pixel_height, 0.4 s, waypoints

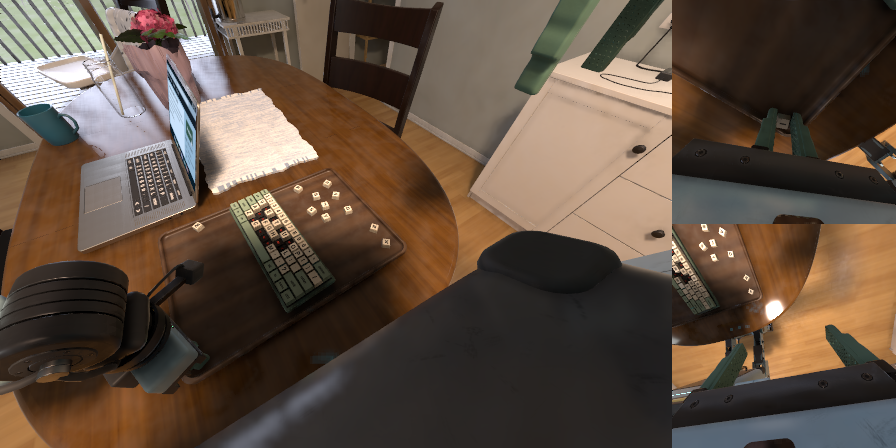R 238 83 266, 0 100 0, 88 0 48, 110. L -223 403 52, 0 100 0, 82 0 -58, 20. Base. Camera 428, 0 79 61, 100 0 0

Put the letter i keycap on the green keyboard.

L191353031500501500490
